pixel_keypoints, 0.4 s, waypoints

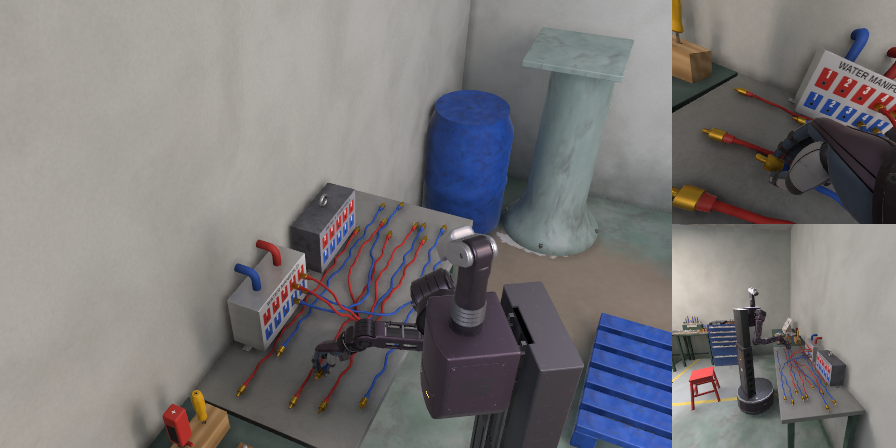R -40 415 1830, -20 90 40, -80 -38 47, 12, tips 12 26 105, 21 52 106, 5 50 106, -8 34 49, -18 33 44. Base. Camera 1508, -3 -78 -62

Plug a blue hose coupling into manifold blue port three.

R486650506477705507473698506t504523491i497488495m500490495r499501499l500502498 B500500500
